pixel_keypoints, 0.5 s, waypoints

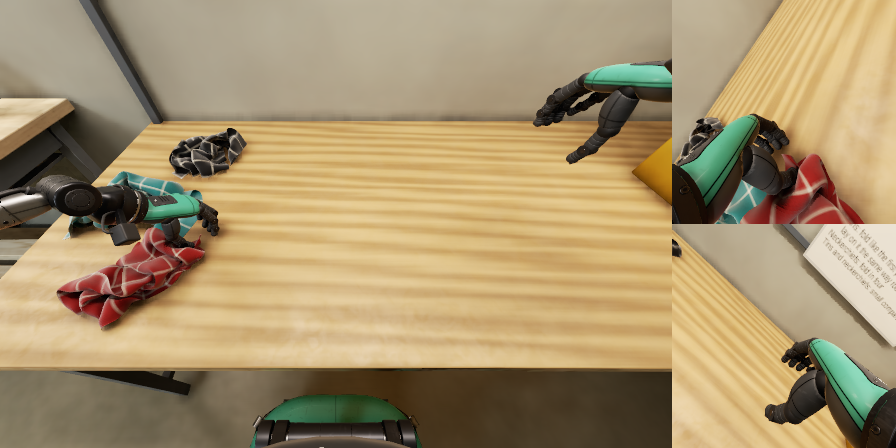R 364 -143 398, -3 48 88, -17 -87 47, 70, tips 15 4 124, 21 89 125, 4 89 125, -13 90 122, -27 89 109. L -301 30 542, -1 64 77, -64 59 -49, 37, tips 15 -23 124, 21 -75 126, 4 -76 125, -13 -74 121, -28 -76 109. Base. Head 0 42. Camera 1272, 0 -64 -77

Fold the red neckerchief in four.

R802249500737396503705342497t500500500i500499500m500500500r500499500l500501500 L334467499351535503372514496t501498501i500507500m500507500r500507500l500507500 B500500500
